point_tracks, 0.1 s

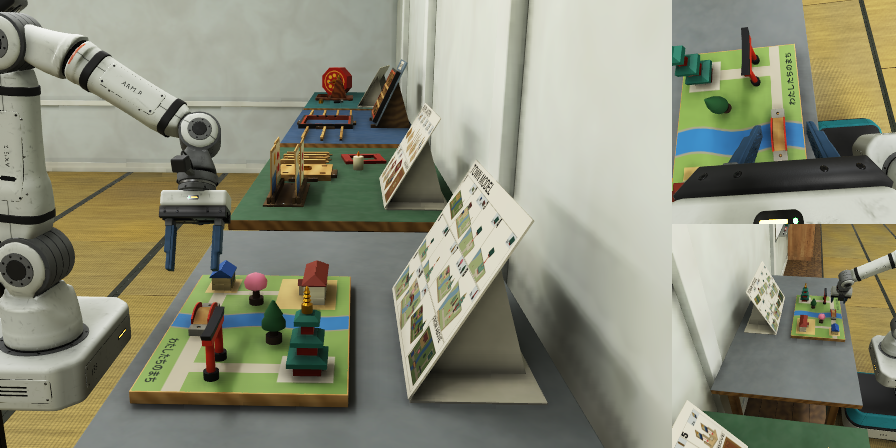R -237 65 1110, -1 97 -24, -100 0 2, 63. Base. Camera 495, 0 -96 -28
0: (195.8, 192.6, 1.139)
1: (216.7, 262.4, 1.109)
2: (166.6, 262.3, 1.111)
base: (0.000, 0.000, 0.000)

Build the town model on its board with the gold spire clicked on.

0: (174.3, 177.4, 1.132)
1: (205.1, 247.3, 1.101)
2: (133.4, 246.9, 1.105)
